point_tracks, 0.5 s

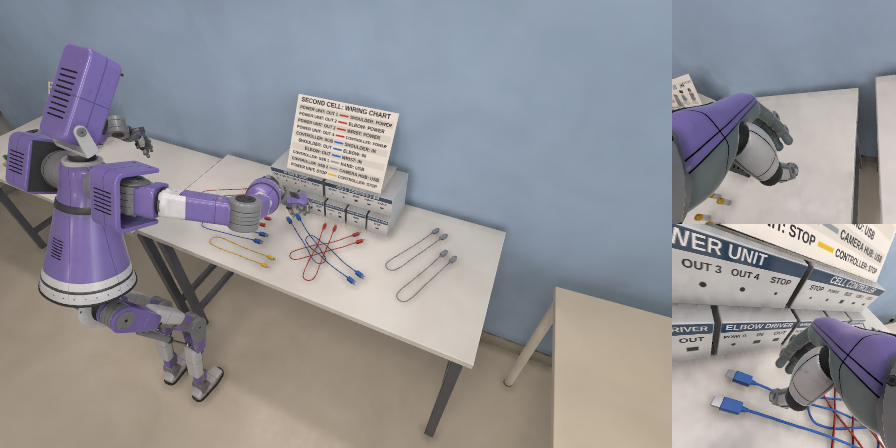R -150 -45 1558, 0 64 77, 94 -26 22, 29, tips 15 25 124, 24 69 125, 6 69 125, -10 40 66. L -829 -317 1692, 12 69 71, 21 68 -70, 25, tips 15 -27 124, 24 -67 125, 7 -67 125, -10 -41 66. Base. Camera 1113, -3 -72 -69
0: (295.7, 191.0, 1.466)
1: (292.3, 213.4, 1.553)
2: (303.9, 210.3, 1.564)
3: (0.015, 0.025, 0.124)
4: (0.024, 0.069, 0.125)
5: (0.006, 0.069, 0.125)
6: (-0.010, 0.040, 0.066)
10: (133.7, 127.8, 1.606)
11: (146.6, 154.2, 1.676)
12: (148.0, 148.6, 1.708)
13: (0.015, -0.027, 0.124)
14: (0.024, -0.067, 0.125)
15: (0.007, -0.067, 0.125)
16: (-0.010, -0.041, 0.066)
base: (0.000, 0.000, 0.000)

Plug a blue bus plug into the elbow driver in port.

0: (296.0, 192.1, 1.477)
1: (292.9, 214.3, 1.564)
2: (304.4, 211.1, 1.575)
3: (0.015, 0.024, 0.124)
4: (0.024, 0.068, 0.125)
5: (0.006, 0.068, 0.125)
6: (-0.010, 0.039, 0.066)
10: (133.6, 127.8, 1.606)
11: (146.5, 154.2, 1.676)
12: (147.9, 148.5, 1.707)
